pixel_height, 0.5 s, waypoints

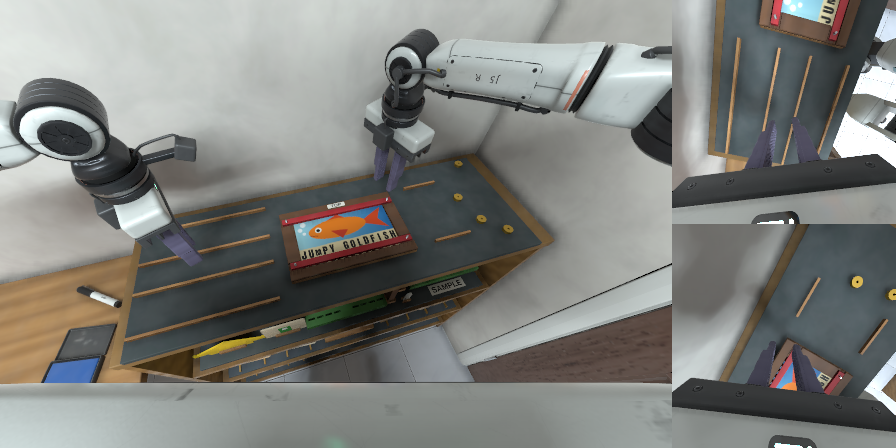R 115 414 425, 2 100 9, 61 6 -79, 31. L -267 401 229, 0 100 0, 61 0 -80, 30. Base. Head 0 54. Camera 488, 0 81 58, 100 0 0

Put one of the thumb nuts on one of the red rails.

R447156070511442488500 L189249087 B500500500 E499500
